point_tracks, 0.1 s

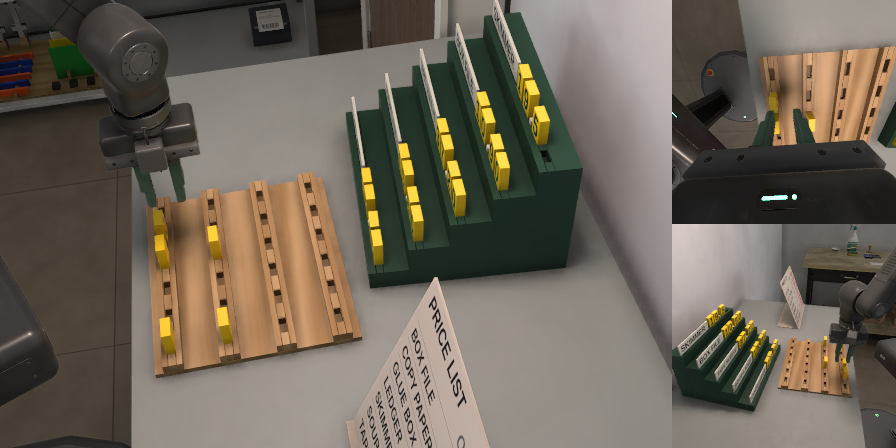R -217 -39 1173, 6 68 73, 98 -19 9, 26. Base. Camera 901, -6 -69 -72
0: (144.1, 120.0, 1.086)
1: (146.3, 195.4, 1.171)
2: (182.3, 188.8, 1.175)
base: (0.000, 0.000, 0.000)

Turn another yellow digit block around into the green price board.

0: (132.1, 130.0, 1.100)
1: (134.5, 204.4, 1.185)
2: (170.1, 198.1, 1.189)
